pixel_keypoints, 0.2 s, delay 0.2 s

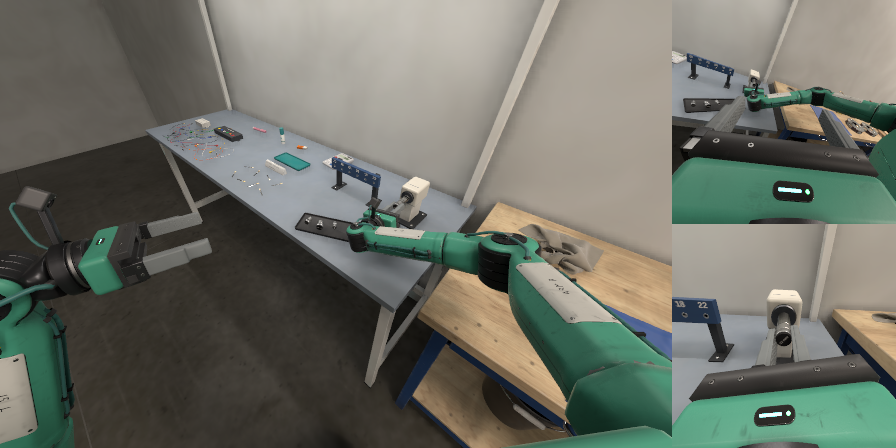R 211 -61 866, 67 -48 56, 72 26 -64, 21. L -215 12 385, 84 -30 45, 54 33 -78, 110. Camera 647, 0 -75 -66

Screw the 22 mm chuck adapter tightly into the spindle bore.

R540496499558466483562477514 L262553499365537499356491499
